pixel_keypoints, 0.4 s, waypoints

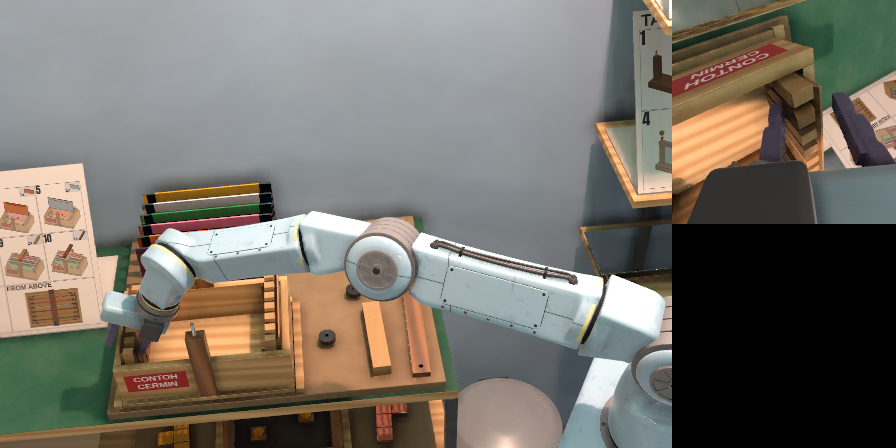R -318 196 1483, -40 72 57, -91 -26 -31, 42. Base. Camera 1218, -7 -75 -66

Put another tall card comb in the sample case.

R333586490320667487299657494 B500500500
